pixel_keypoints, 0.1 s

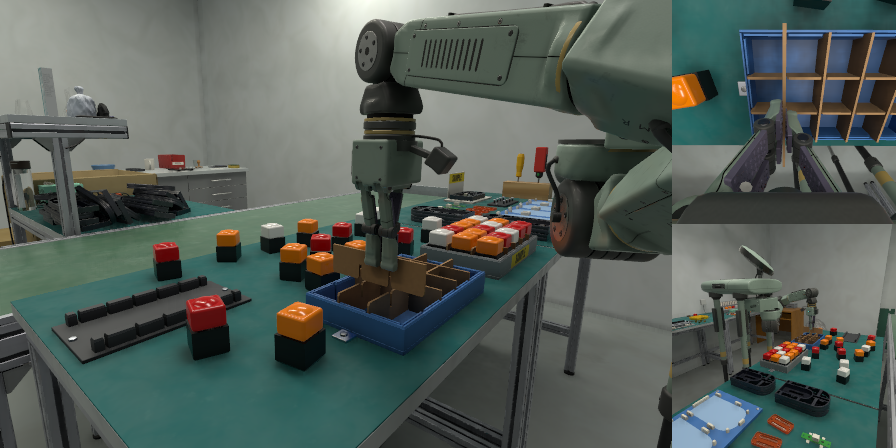R 63 41 502, -1 98 21, 65 -15 74, 2. Base. Camera 241, 0 -98 -21

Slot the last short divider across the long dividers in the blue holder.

R552410501544550504551545497 B500500500
